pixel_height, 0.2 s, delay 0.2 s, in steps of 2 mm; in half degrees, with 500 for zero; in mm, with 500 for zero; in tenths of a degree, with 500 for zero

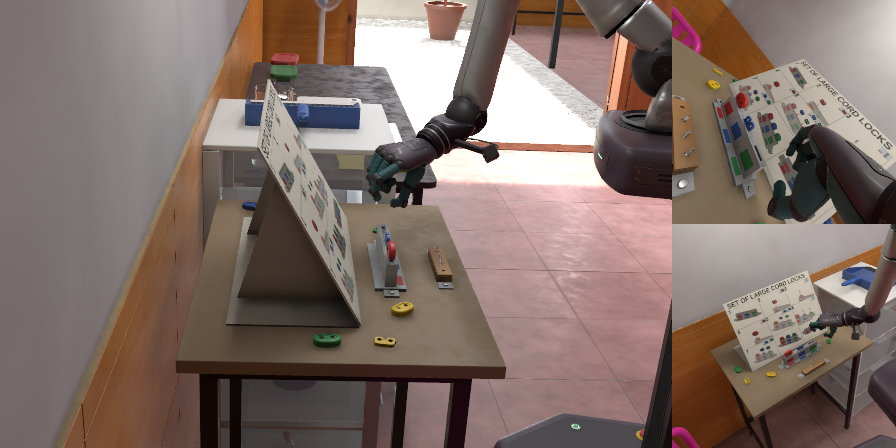R 104 521 1418, -44 88 -17, -61 -43 -66, 23, tips 17 21 107, 16 73 108, 6 43 74, -10 40 67, -21 39 60. Base. Camera 1373, 2 37 93, 100 -4 0

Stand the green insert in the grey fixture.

R381206420481528476499t500500500i500500500m500501500r500500500l500500500 B500500500
